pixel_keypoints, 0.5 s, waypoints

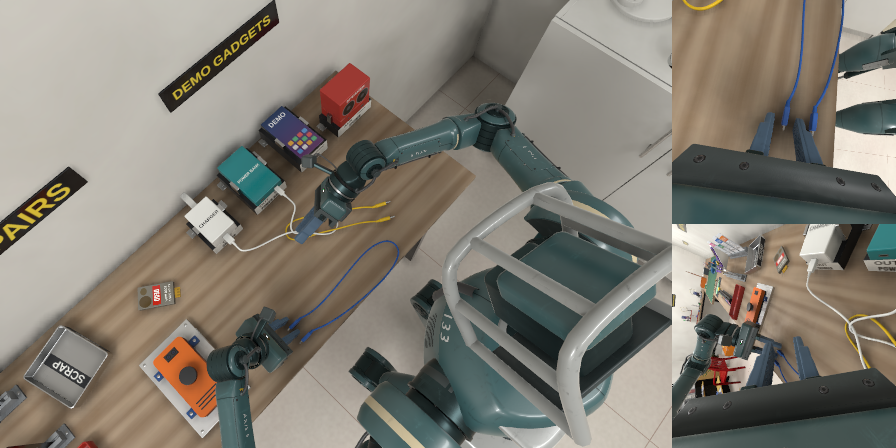R -72 19 957, -62 68 38, -2 -50 86, 27. L -107 235 1022, 44 -10 89, 70 66 -27, 27. Base. Camera 1053, -3 -34 -94

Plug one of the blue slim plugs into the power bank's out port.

R500452500 L420681500455659504449649496 B500500500
